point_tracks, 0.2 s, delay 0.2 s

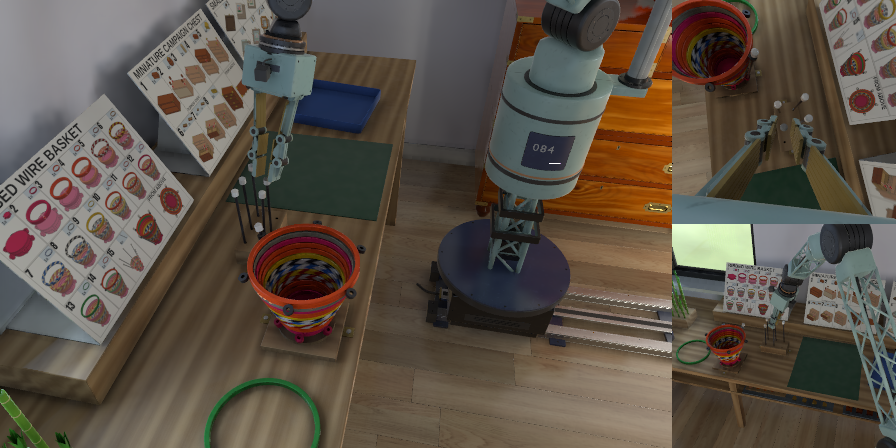R -146 -120 1103, -17 90 39, -88 -32 36, 27. Base. Camera 859, 0 -75 -66
0: (272.9, 110.3, 1.056)
1: (275.3, 169.5, 1.095)
2: (257.0, 163.3, 1.111)
base: (0.000, 0.000, 0.000)

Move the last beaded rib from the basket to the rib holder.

0: (265.5, 103.1, 1.002)
1: (271.7, 166.0, 1.036)
2: (254.8, 160.5, 1.060)
